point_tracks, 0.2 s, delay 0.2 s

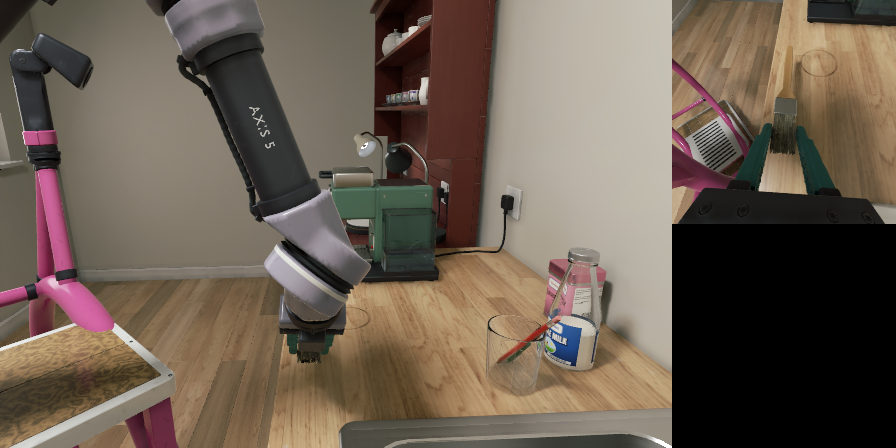R -40 182 617, -9 58 81, 100 4 8, 35. Camera 1316, -1 -96 -27
0: (311.6, 312.7, 0.520)
1: (289.6, 345.1, 0.615)
2: (326.5, 345.5, 0.619)

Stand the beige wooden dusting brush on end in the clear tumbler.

0: (324.0, 260.0, 0.496)
1: (313.4, 291.0, 0.604)
2: (339.8, 306.1, 0.591)
